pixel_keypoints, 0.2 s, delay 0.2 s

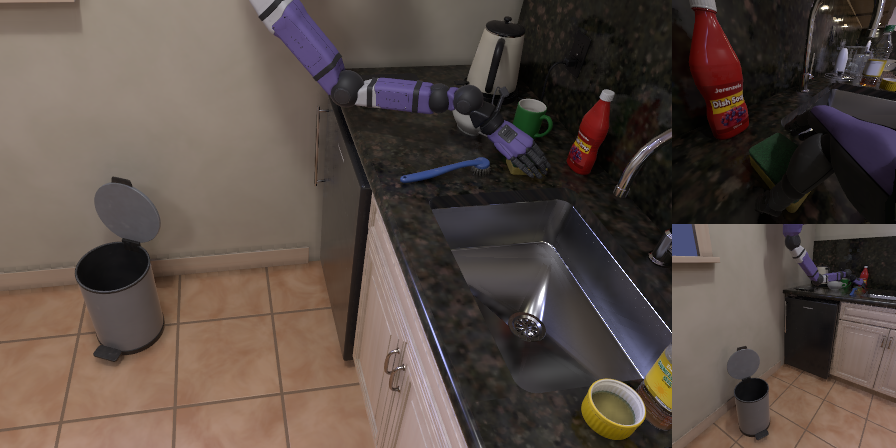R 516 -174 1479, 55 49 68, 48 48 -74, 93, tips 15 -10 122, 22 103 119, 4 105 123, -13 106 119, -28 102 98. Camera 1757, 5 -75 -65

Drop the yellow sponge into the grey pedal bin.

R676364504t500500500i500500500m500500500r500499501l500500500
